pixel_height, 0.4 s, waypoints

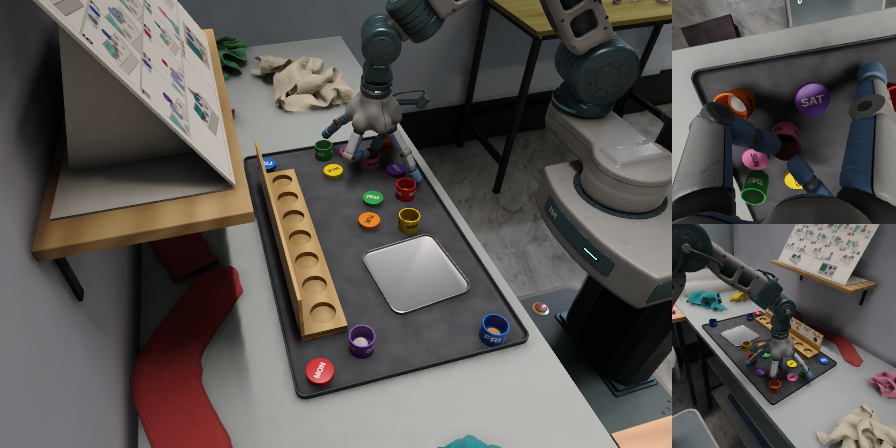R 64 625 863, -4 100 3, -62 0 -78, 17, tips 0 -18 127, 117 0 144, 0 18 127, -117 0 144. Base. Camera 650, -1 69 73, 100 1 0

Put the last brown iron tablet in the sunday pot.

R368157026500499500513t500493500i502500498m500508500r498500498
